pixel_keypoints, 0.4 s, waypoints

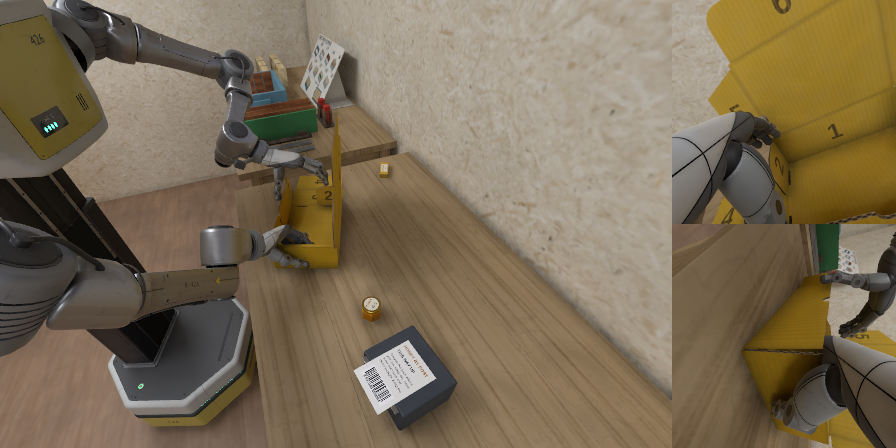R -78 93 778, 74 54 39, 8 -65 76, 4, tips 17 42 133, 24 62 134, 6 62 134, -12 62 130. L -99 -96 898, 33 77 55, -94 33 9, 104, tips 7 23 126, 25 -125 126, 6 -124 128, -12 -127 123. Base. Camera 614, -6 -74 -67

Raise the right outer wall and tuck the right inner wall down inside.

R429520506468558509469551501t504534482i498485493m500491496r500497499 L449378487445442501484429475t500500500m500499499 B500500500
